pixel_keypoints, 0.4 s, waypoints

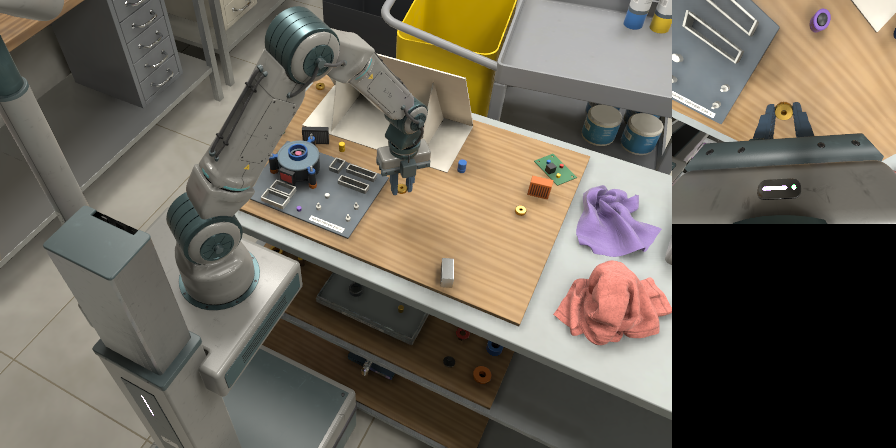R 152 -85 1485, 4 64 77, 97 -21 13, 25. Base. Camera 1180, -3 -64 -77

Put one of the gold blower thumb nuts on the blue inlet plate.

R525366508521429504530417511 B500500500
